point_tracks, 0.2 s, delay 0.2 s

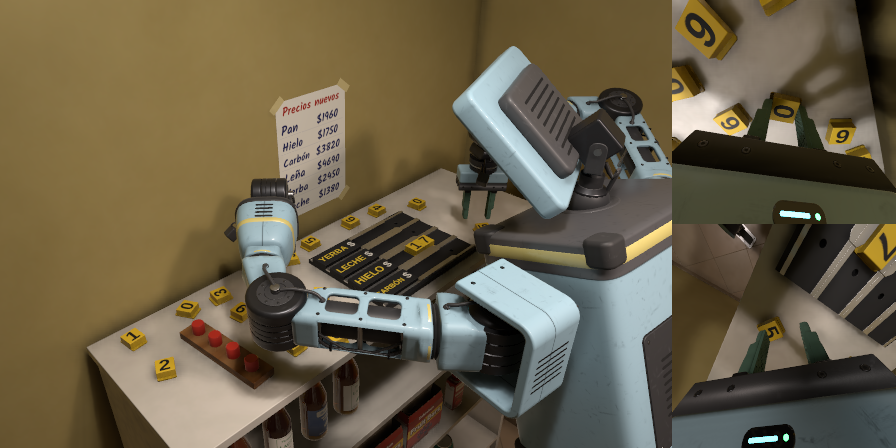R 344 -27 1391, 0 86 52, -100 -1 1, 44. L -129 121 1242, 1 85 52, -2 -52 85, 33. Base. Camera 766, -1 -85 -52
0: (482.1, 167.7, 1.328)
1: (488.5, 212.2, 1.390)
2: (462.4, 211.9, 1.391)
10: (272.2, 231.7, 1.179)
11: (276.9, 271.0, 1.264)
12: (275.2, 285.5, 1.219)
base: (0.000, 0.000, 0.000)

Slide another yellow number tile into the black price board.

0: (491.0, 172.1, 1.349)
1: (496.4, 214.6, 1.416)
2: (472.0, 216.7, 1.407)
10: (272.1, 231.9, 1.179)
11: (276.6, 272.4, 1.260)
12: (275.3, 284.4, 1.223)
